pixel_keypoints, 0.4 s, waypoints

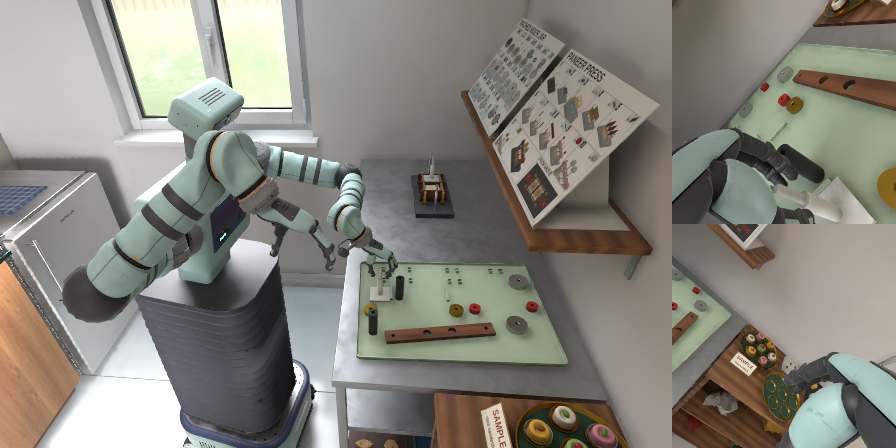R -57 54 696, 4 82 57, 96 13 -25, 81, tips 13 -10 103, 18 89 104, 3 90 105. L 124 139 1169, 4 82 57, -100 -1 9, 27, tips 13 -19 105, 20 -59 106, 5 -59 105. Base. Camera 874, -4 -82 -57

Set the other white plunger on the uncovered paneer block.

R458454500437540501493553500 L544531512533581511552581511t500500500i500500500m500500500 B500500500
